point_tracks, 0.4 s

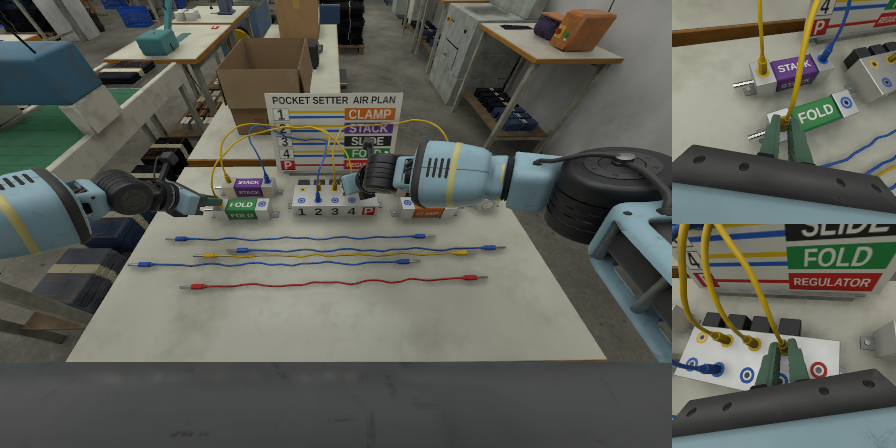R 49 -114 675, -23 -5 97, 94 -27 21, 12. L -337 -65 636, 34 -2 94, 87 39 -31, 12. Base. Head 0 52. Camera 1334, 0 -61 -79
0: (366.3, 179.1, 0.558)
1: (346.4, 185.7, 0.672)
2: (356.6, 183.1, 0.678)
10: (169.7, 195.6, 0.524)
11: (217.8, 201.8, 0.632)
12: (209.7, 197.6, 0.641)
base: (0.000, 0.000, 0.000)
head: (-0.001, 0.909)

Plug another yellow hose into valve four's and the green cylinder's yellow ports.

0: (366.4, 179.0, 0.557)
1: (343.9, 186.4, 0.668)
2: (359.1, 182.5, 0.678)
10: (169.3, 195.7, 0.522)
11: (219.6, 202.9, 0.628)
12: (207.4, 196.6, 0.642)
